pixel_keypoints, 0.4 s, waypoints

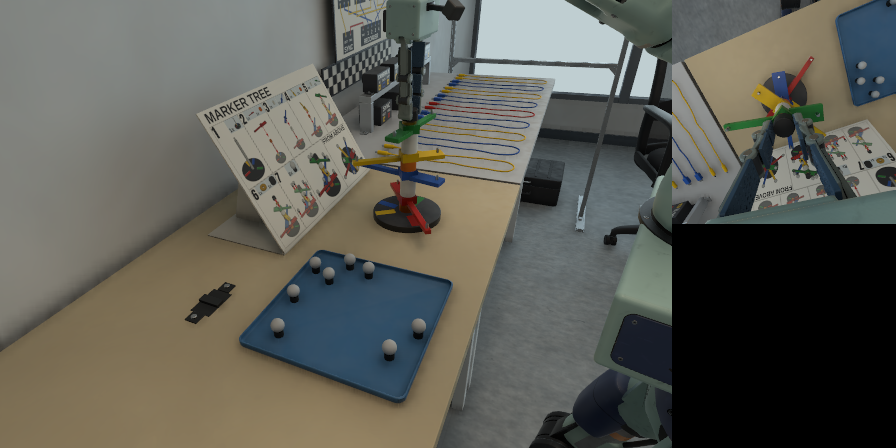R 140 -225 846, 5 86 51, -53 46 -71, 30. Base. Camera 491, -5 -86 -51

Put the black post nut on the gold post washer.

R575219499585316494560326505 B501500500
